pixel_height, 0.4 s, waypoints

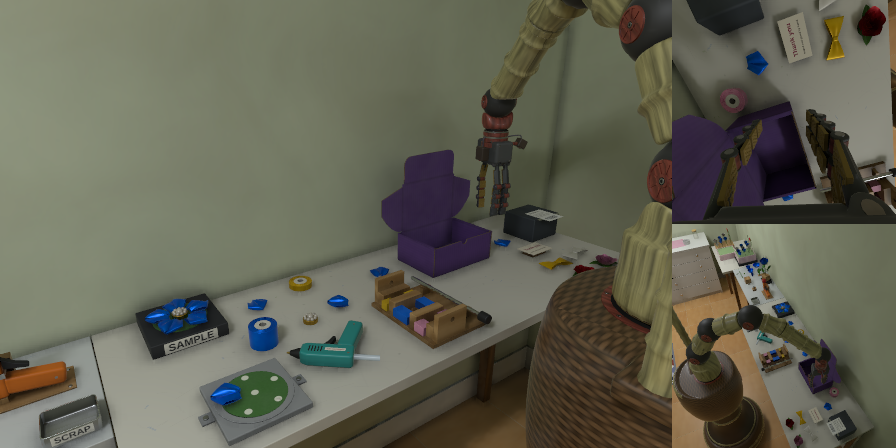R 415 406 1225, -1 100 -2, 29 -2 -96, 68. Base. Camera 564, -1 35 94, 100 3 0

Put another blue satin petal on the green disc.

R502225060501506499500 B500500500
